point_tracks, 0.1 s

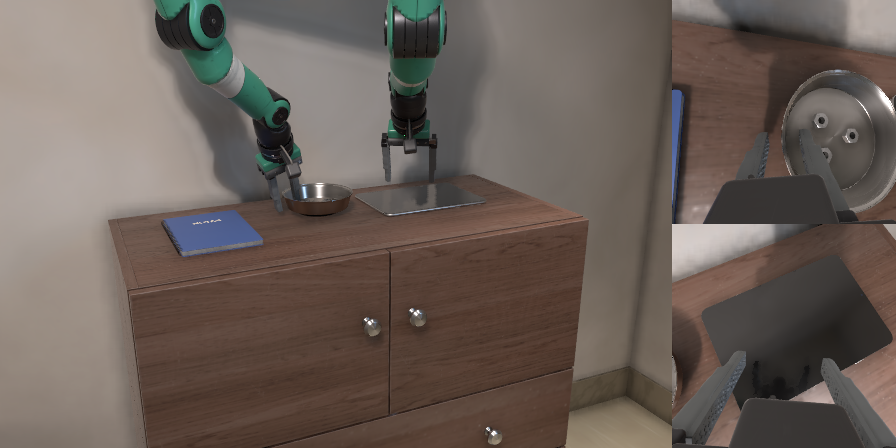R 156 -102 1408, 10 67 73, 99 4 -16, 80. L -102 -48 1386, 8 67 74, 84 -44 30, 32. Base. Camera 1233, -2 -95 -31
0: (408.0, 130.7, 1.320)
1: (385.3, 174.0, 1.416)
2: (432.7, 175.2, 1.400)
10: (277.8, 157.4, 1.297)
11: (296.9, 194.9, 1.394)
12: (275.4, 205.5, 1.378)
base: (0.000, 0.000, 0.000)

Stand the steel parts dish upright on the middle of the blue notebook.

0: (408.0, 130.8, 1.320)
1: (385.3, 174.0, 1.416)
2: (432.7, 175.2, 1.400)
10: (277.8, 157.4, 1.297)
11: (290.4, 198.1, 1.389)
12: (282.1, 202.2, 1.383)
